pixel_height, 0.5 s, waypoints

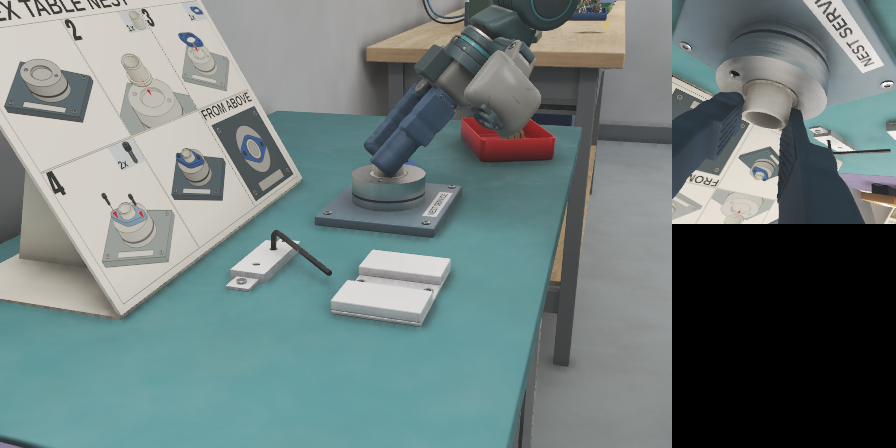R 52 231 827, -67 73 -11, 18 1 -98, 34. Camera 297, -1 35 94, 100 2 0

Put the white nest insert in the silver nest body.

R385161065500500500513
